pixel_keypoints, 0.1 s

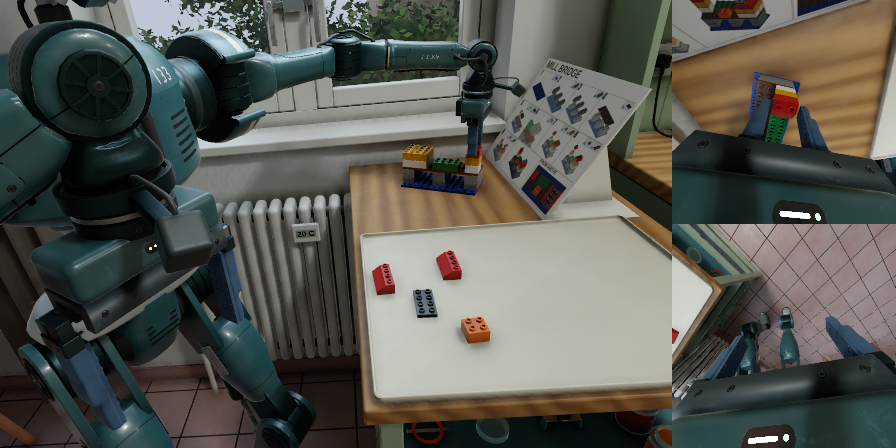R -126 102 342, 9 88 47, -53 44 -73, 110. L 332 -183 1030, 9 88 47, -46 45 -76, 39. Base. Camera 1315, -9 -88 -47

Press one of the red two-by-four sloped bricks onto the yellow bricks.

R294492500 L640298487633381488639369488 B500500500
